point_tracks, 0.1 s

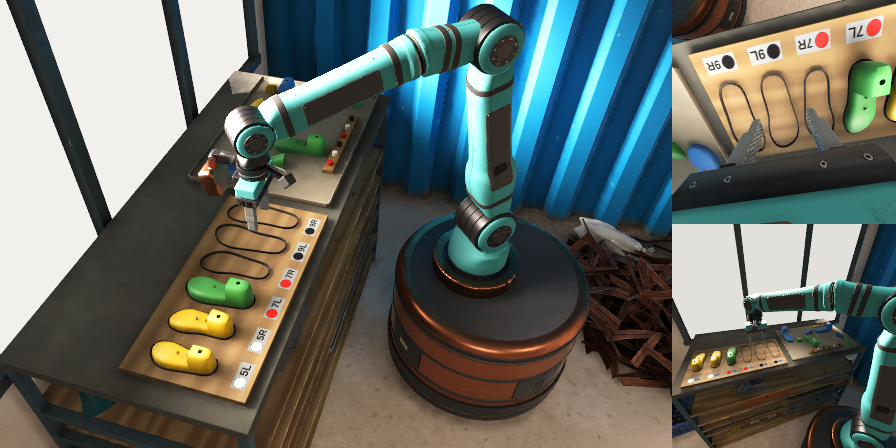R -174 -20 1314, -1 72 69, -26 67 -70, 61. Camera 1025, 1 -72 -70
0: (253.1, 172.1, 1.231)
1: (263.7, 202.4, 1.342)
2: (251.2, 225.9, 1.285)

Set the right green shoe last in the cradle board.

0: (267.6, 150.3, 1.292)
1: (277.0, 180.6, 1.404)
2: (265.1, 202.4, 1.348)
